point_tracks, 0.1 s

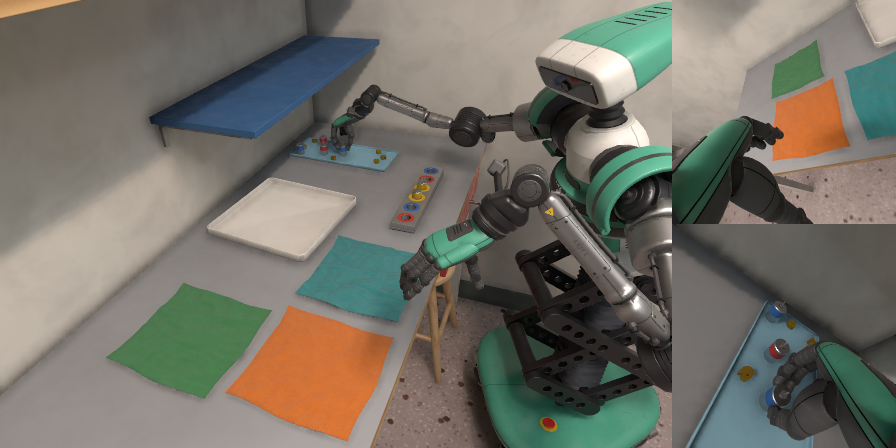R 25 -278 1693, 4 83 56, -85 -27 46, 20, tips 16 28 124, 24 63 125, 6 62 126, -10 40 60, -21 40 54. L 178 100 794, 5 83 56, 100 -2 -6, 96, tips 15 12 123, 21 -106 124, 4 -106 125, -12 -107 122, -28 -104 102. Base. Camera 760, -5 -83 -56
0: (341.0, 112.7, 1.627)
1: (346.9, 146.1, 1.684)
2: (337.3, 143.9, 1.703)
3: (0.016, 0.028, 0.124)
4: (0.024, 0.063, 0.125)
5: (0.006, 0.062, 0.126)
6: (-0.010, 0.040, 0.060)
7: (-0.021, 0.040, 0.054)
10: (447.7, 223.4, 0.727)
11: (476.9, 282.3, 0.791)
12: (406.7, 283.0, 0.798)
13: (0.015, 0.012, 0.123)
14: (0.021, -0.106, 0.124)
15: (0.004, -0.106, 0.125)
16: (-0.012, -0.107, 0.122)
17: (-0.028, -0.104, 0.102)
base: (0.000, 0.000, 0.000)

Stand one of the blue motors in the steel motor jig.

0: (341.1, 112.3, 1.626)
1: (345.2, 145.3, 1.687)
2: (339.2, 144.0, 1.698)
3: (0.016, 0.043, 0.120)
4: (0.023, 0.057, 0.123)
5: (0.006, 0.055, 0.123)
6: (-0.010, 0.041, 0.057)
7: (-0.021, 0.041, 0.053)
10: (447.8, 223.4, 0.727)
11: (476.9, 282.3, 0.791)
12: (406.7, 283.0, 0.798)
